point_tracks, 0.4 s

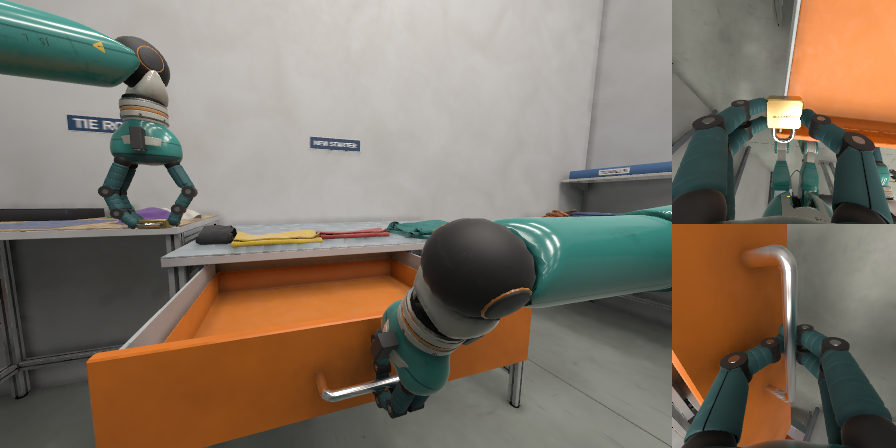R 65 216 309, -16 79 60, 25 62 -75, 0, tips 0 0 143, 12 3 145, -12 3 145. L -298 -11 369, 1 99 10, 94 -5 35, 34, tips 0 26 145, 12 -25 146, -12 -25 146. Base. Head -17 6. Camera 294, 0 -100 -10
0: (414.5, 337.3, 0.238)
1: (379.3, 371.2, 0.317)
2: (385.1, 387.7, 0.302)
3: (0.000, 0.000, 0.143)
4: (0.012, 0.003, 0.145)
5: (-0.012, 0.003, 0.145)
10: (147.1, 141.5, 0.357)
11: (173.5, 216.0, 0.379)
12: (133.7, 217.2, 0.360)
13: (0.000, 0.026, 0.145)
14: (0.012, -0.025, 0.146)
15: (-0.012, -0.025, 0.146)
base: (0.000, 0.000, 0.000)
head: (-0.300, 0.099)

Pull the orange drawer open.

0: (415.7, 335.4, 0.236)
1: (379.8, 370.1, 0.315)
2: (385.7, 386.7, 0.300)
3: (0.000, 0.019, 0.130)
4: (0.012, -0.014, 0.135)
5: (-0.012, -0.012, 0.136)
10: (146.9, 141.0, 0.357)
11: (168.0, 215.8, 0.375)
12: (139.3, 216.6, 0.362)
13: (0.000, 0.000, 0.136)
14: (0.012, -0.004, 0.139)
15: (-0.012, -0.006, 0.140)
base: (-0.007, 0.001, 0.000)
head: (-0.299, 0.101)
